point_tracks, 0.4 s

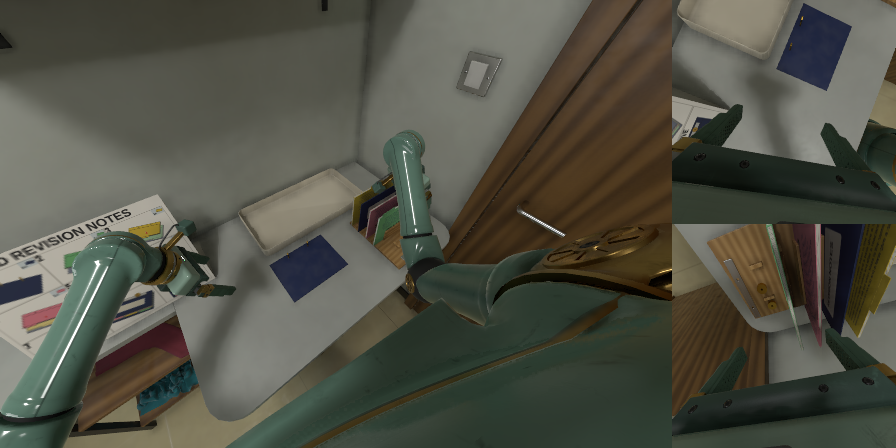R 230 -88 687, 36 38 85, -57 -63 53, 110. L -292 123 543, 27 32 91, 75 52 -41, 110. Base. Head -31 50. Camera 681, 0 -64 -77
0: (406.4, 171.8, 0.585)
1: (426.7, 206.9, 0.653)
2: (395.1, 182.9, 0.721)
10: (167.5, 266.6, 0.434)
11: (229.5, 290.9, 0.517)
12: (201.1, 257.9, 0.570)
base: (0.000, 0.000, 0.000)
head: (-0.537, 0.872)

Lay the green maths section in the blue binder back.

0: (405.9, 168.9, 0.583)
1: (425.2, 205.4, 0.650)
2: (392.5, 182.4, 0.719)
10: (167.6, 266.8, 0.434)
11: (229.6, 291.0, 0.517)
12: (201.1, 258.0, 0.570)
